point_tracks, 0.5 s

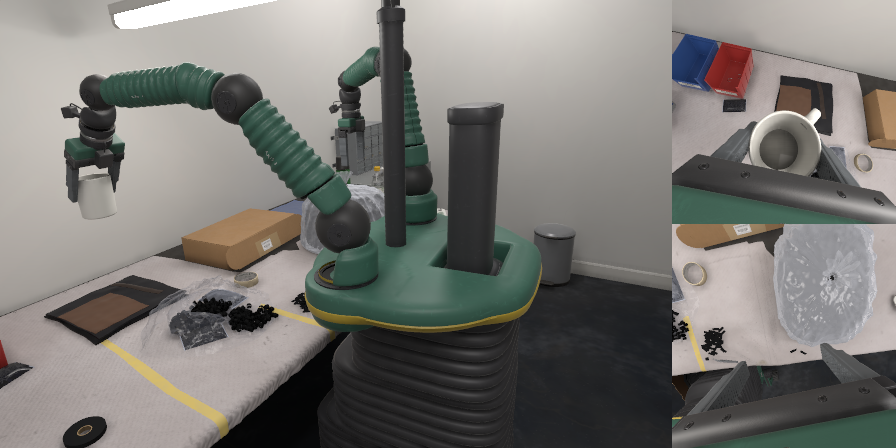R 60 -226 1527, 6 95 32, 49 -31 82, 110. L -582 -79 1044, -38 73 57, 59 -29 75, 79. Base. Camera 1424, -6 -94 -32
0: (350.5, 123.3, 1.489)
1: (343.5, 161.9, 1.474)
2: (360.5, 154.9, 1.581)
10: (94.6, 148.6, 0.976)
11: (111.8, 185.4, 1.082)
12: (69.9, 195.1, 1.007)
base: (0.000, 0.000, 0.000)

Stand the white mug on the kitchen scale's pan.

0: (350.3, 123.2, 1.487)
1: (343.3, 161.8, 1.473)
2: (360.3, 154.8, 1.579)
10: (93.9, 148.6, 0.974)
11: (108.1, 186.1, 1.074)
12: (72.8, 194.3, 1.011)
base: (-0.005, -0.025, -0.006)
